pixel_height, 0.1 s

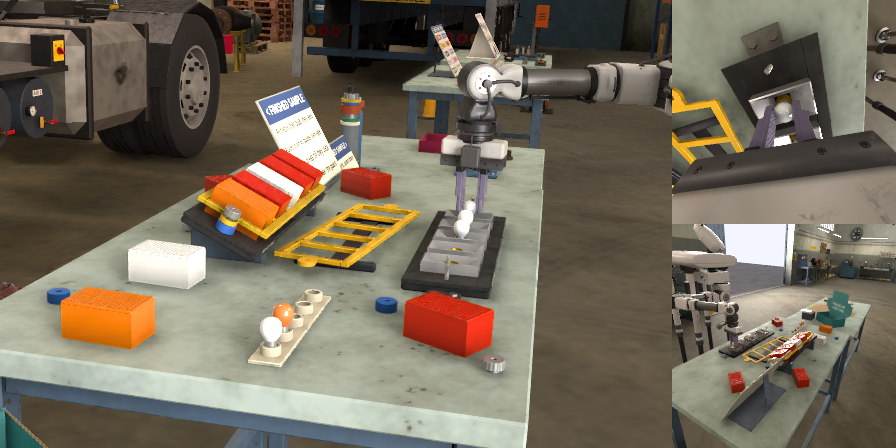R 259 376 1615, 0 100 0, 95 0 -32, 24. Base. Camera 427, 1 25 97, 100 -4 0

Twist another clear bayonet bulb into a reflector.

R468205050500553501494 B500500500
